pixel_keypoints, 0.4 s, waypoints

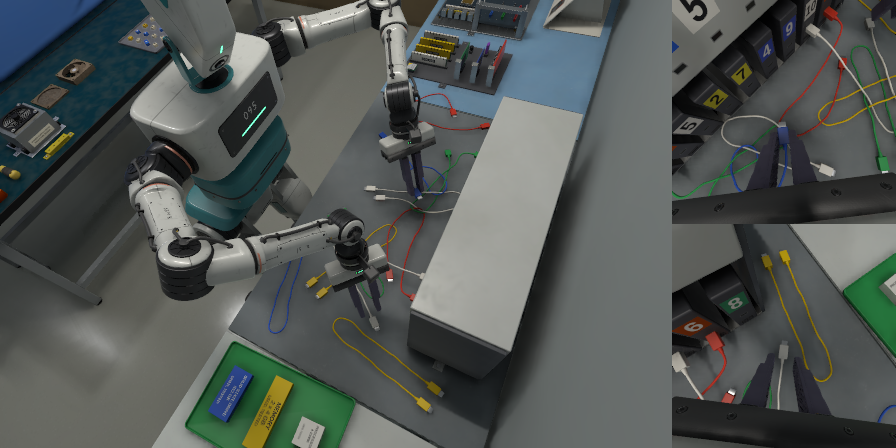R 79 200 938, 24 75 62, -93 36 -8, 30. L 213 -95 1057, 26 76 60, -91 39 -10, 16. Base. Camera 968, -13 -51 -85

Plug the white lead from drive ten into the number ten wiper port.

R522573500 L567424461578480465583472468 B500500500
